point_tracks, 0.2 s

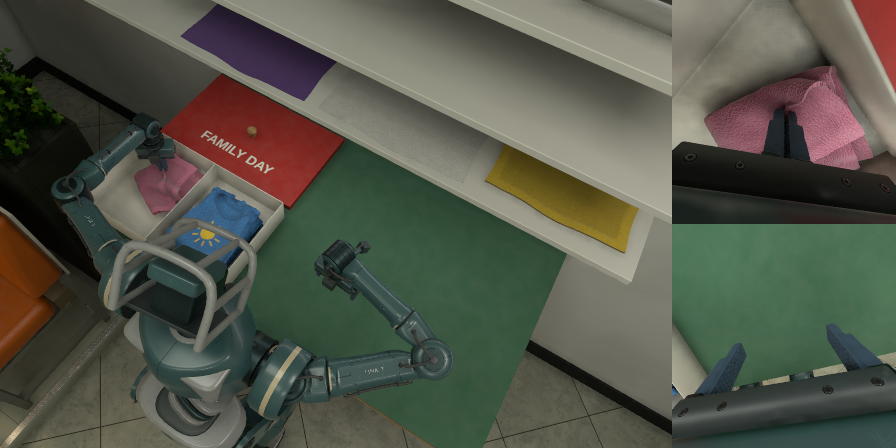R 2 159 1337, -3 41 91, 80 55 -22, 101. L -573 -189 1664, -6 49 87, 100 -3 9, 3. Base. Camera 1420, 5 -49 -87
0: (336.9, 268.1, 1.227)
1: (317.6, 269.7, 1.350)
2: (353.9, 296.0, 1.323)
10: (152.9, 143.1, 1.559)
11: (165.8, 165.8, 1.665)
12: (158.7, 166.0, 1.663)
base: (0.000, 0.000, 0.000)

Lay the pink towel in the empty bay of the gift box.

0: (336.9, 268.0, 1.227)
1: (317.6, 269.7, 1.350)
2: (354.0, 296.0, 1.323)
10: (152.3, 142.0, 1.556)
11: (165.1, 164.8, 1.662)
12: (158.1, 165.0, 1.660)
